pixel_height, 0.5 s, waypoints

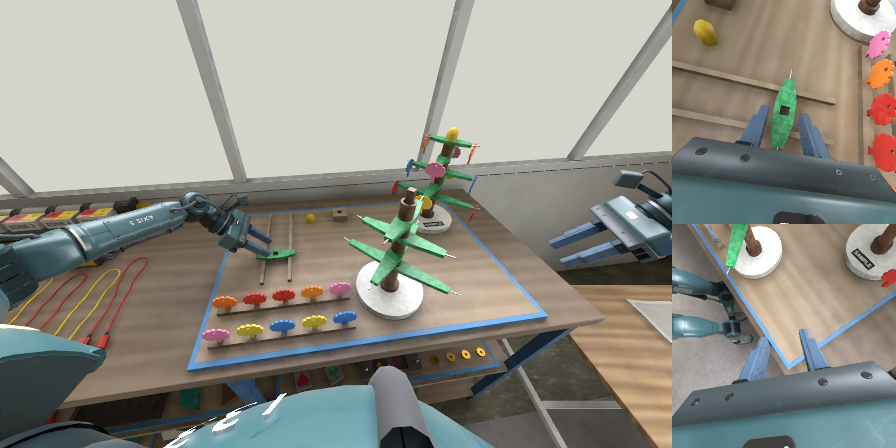R 460 332 312, -56 82 16, 27 0 96, 42. L -201 462 456, 67 74 10, 14 0 -99, 42. Base. Camera 526, 0 64 77, 100 0 0

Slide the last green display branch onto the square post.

R563251194 L272253033500501500500 B500500500
